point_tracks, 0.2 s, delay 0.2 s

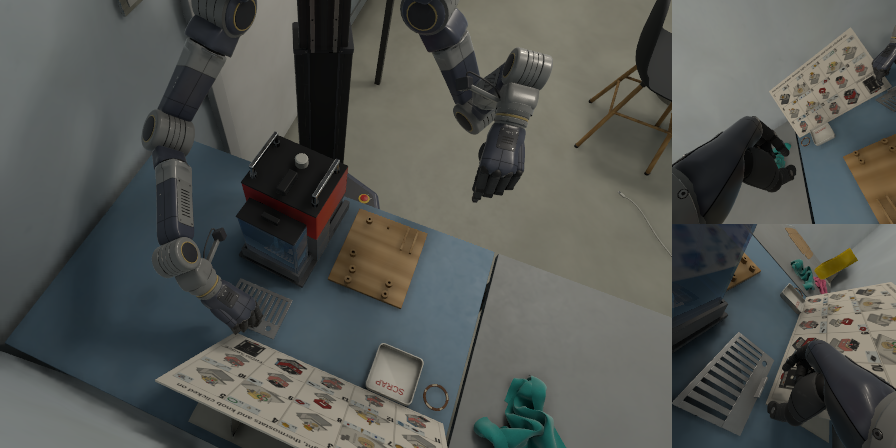R -215 213 1008, -9 57 82, 92 36 -16, 33, tips 15 14 124, 15 80 125, 6 44 75, -10 40 66, -21 39 60. L 278 -64 871, -11 68 72, 25 -68 68, 6, tips 15 -32 124, 16 -62 126, 7 -44 74, -10 -40 66, -21 -39 59. Base. Camera 1068, 4 -48 -88
0: (236.0, 293.0, 0.910)
1: (230.8, 311.7, 1.012)
2: (251.4, 320.9, 1.003)
3: (0.015, 0.014, 0.124)
4: (0.015, 0.080, 0.125)
5: (0.006, 0.044, 0.075)
6: (-0.010, 0.040, 0.066)
7: (-0.021, 0.039, 0.060)
10: (499.2, 141.0, 0.784)
11: (476.3, 186.5, 0.880)
12: (475.8, 194.9, 0.862)
13: (0.015, -0.032, 0.124)
14: (0.016, -0.062, 0.126)
15: (0.007, -0.044, 0.074)
16: (-0.010, -0.040, 0.066)
17: (-0.021, -0.039, 0.059)
base: (0.000, 0.000, 0.000)

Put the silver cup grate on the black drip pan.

0: (237.8, 295.4, 0.925)
1: (232.3, 313.6, 1.027)
2: (252.8, 322.8, 1.018)
3: (0.015, 0.013, 0.124)
4: (0.015, 0.081, 0.126)
5: (0.006, 0.044, 0.074)
6: (-0.010, 0.040, 0.067)
10: (499.2, 141.1, 0.784)
11: (476.3, 186.6, 0.880)
12: (475.8, 195.0, 0.862)
